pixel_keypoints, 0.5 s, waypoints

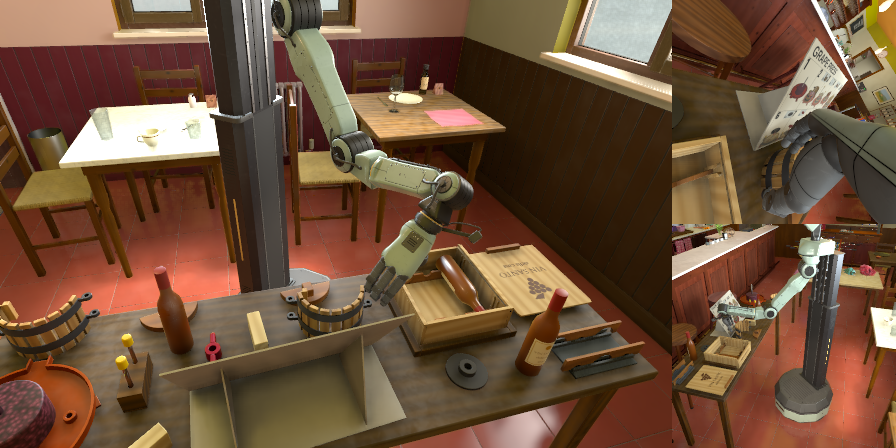R 138 149 951, -22 67 71, -64 45 -62, 78, tips 19 8 149, 27 105 150, 5 104 150, -17 105 145. Base. Camera 810, 2 -82 -57

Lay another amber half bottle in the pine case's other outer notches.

R519566476491596459479633427t500500500i500499500m500500500r500500500 B500500500
